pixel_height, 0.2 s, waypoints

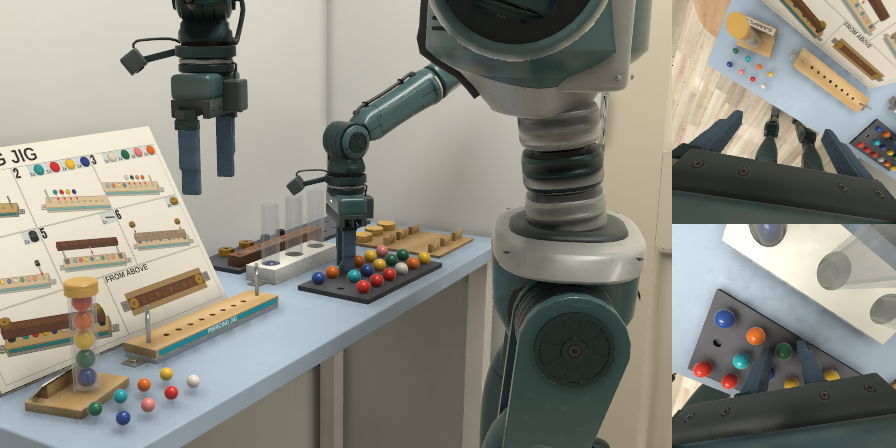R 17 404 1445, 0 100 -1, -20 1 98, 35. L -150 181 1029, 0 100 0, 20 0 98, 110. Base. Camera 431, 0 23 97, 100 0 0

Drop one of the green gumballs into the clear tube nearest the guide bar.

R345261027501501500482 B500500501
